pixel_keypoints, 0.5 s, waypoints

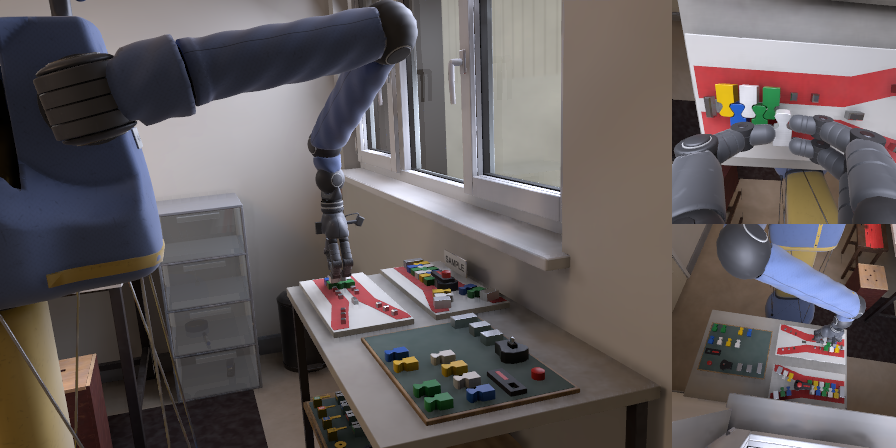R 4 139 1595, 7 98 21, 25 18 -95, 16, tips 0 -22 159, 15 15 161, -15 17 160. Camera 537, -7 -97 -21

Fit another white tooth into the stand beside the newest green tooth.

R498515501500577497502580506t500506497i500496498m500496498
